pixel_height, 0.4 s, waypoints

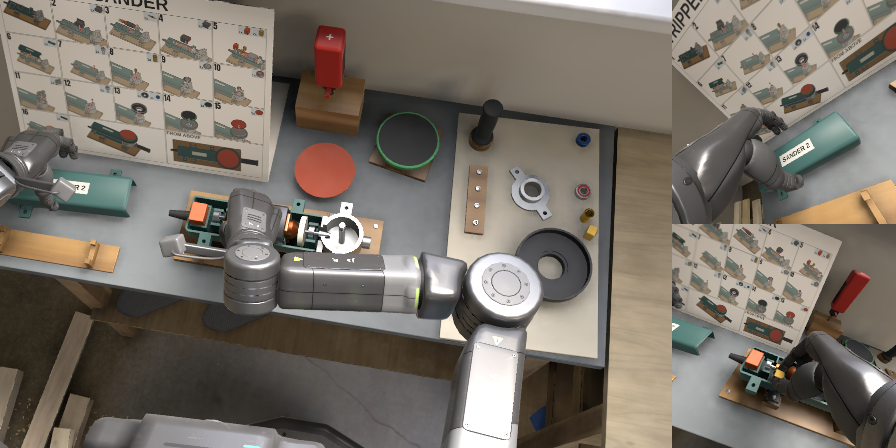R -155 1052 405, -32 93 16, 21 -9 97, 3, tips 16 33 125, 16 57 126, 7 45 63, -10 43 56, -22 42 51. L -429 1080 495, 0 100 -1, -12 -1 -99, 76, tips 15 -1 125, 24 -92 126, 7 -92 126, -10 -40 66, -21 -39 59. Base. Camera 1143, 0 93 36, 100 0 0

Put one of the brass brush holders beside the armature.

R228224090500500500501t500499500i500502500r500500500l500500500 L059177063500500500501t500500500i500500500m500500500r500500499l500500500 B500500500
